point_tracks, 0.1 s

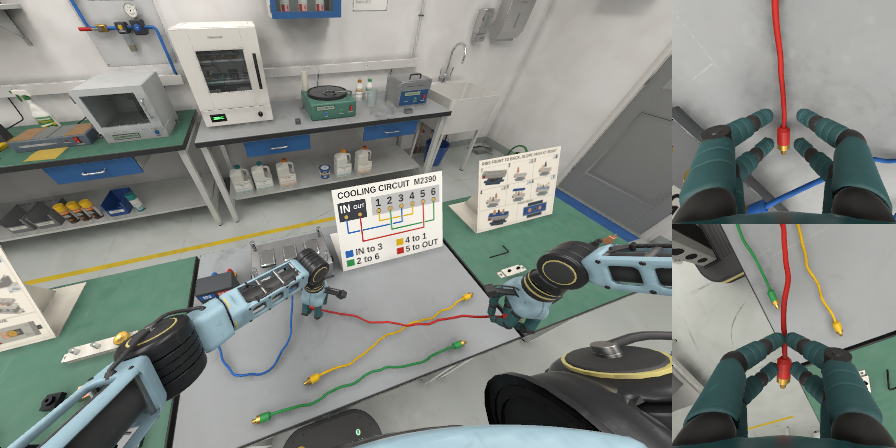R 402 223 543, 1 69 72, 10 -72 69, 0, tips 18 -7 132, 19 8 132, -19 13 131, -19 -13 130. L -60 257 706, 0 70 71, -26 69 -67, 23, tips 19 20 131, 19 -19 131, -19 -19 131, -19 19 131. Base. Camera 716, 0 -70 -71
0: (531.8, 291.4, 0.457)
1: (502.5, 319.1, 0.536)
2: (499.2, 310.8, 0.550)
3: (0.018, -0.007, 0.132)
4: (0.019, 0.008, 0.132)
5: (-0.019, 0.013, 0.131)
6: (-0.019, -0.013, 0.130)
10: (313.4, 285.5, 0.620)
11: (313.8, 311.1, 0.691)
12: (318.2, 298.3, 0.720)
13: (0.019, 0.020, 0.131)
14: (0.019, -0.019, 0.131)
15: (-0.019, -0.019, 0.131)
16: (-0.019, 0.019, 0.131)
base: (0.000, 0.000, 0.000)

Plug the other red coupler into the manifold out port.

0: (531.9, 291.3, 0.457)
1: (502.6, 319.0, 0.536)
2: (499.2, 310.8, 0.550)
3: (0.018, 0.022, 0.113)
4: (0.019, -0.031, 0.102)
5: (-0.019, -0.025, 0.105)
6: (-0.019, 0.023, 0.106)
10: (313.8, 288.9, 0.631)
11: (314.0, 314.2, 0.701)
12: (318.7, 300.5, 0.733)
13: (0.019, 0.022, 0.131)
14: (0.019, -0.021, 0.131)
15: (-0.019, -0.021, 0.132)
16: (-0.019, 0.022, 0.132)
